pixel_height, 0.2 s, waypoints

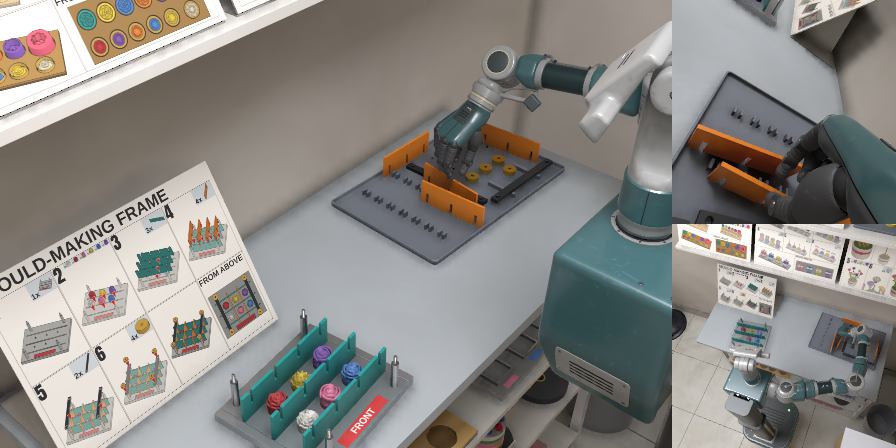R 234 958 1411, -4 100 -3, -81 -5 -58, 7, tips 15 31 125, 16 62 125, 6 44 74, -10 40 66, -21 39 60. Base. Camera 1034, 0 61 79, 100 1 0

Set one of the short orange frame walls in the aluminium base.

R455176065500500500501t500500499i500500500m500500500r500500500l500500500 B500500500
